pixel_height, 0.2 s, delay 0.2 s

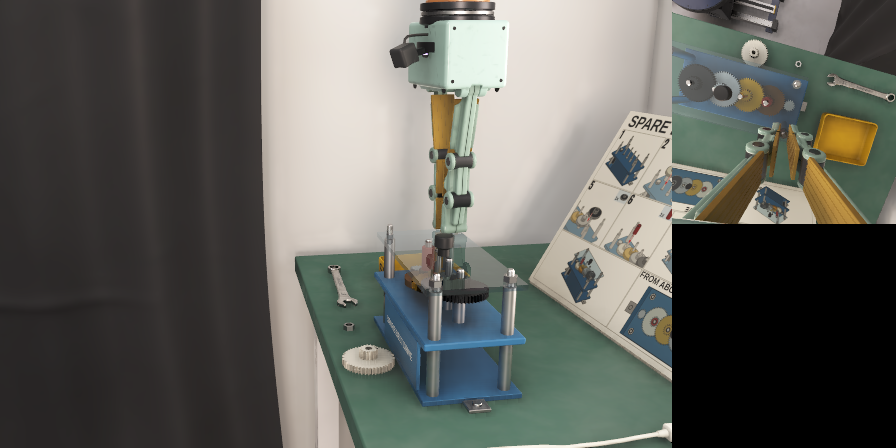R 147 218 890, 0 100 0, -28 0 96, 12. Base. Camera 370, 0 25 97, 100 0 0

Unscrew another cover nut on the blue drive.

R449212152499442500515 B500500500
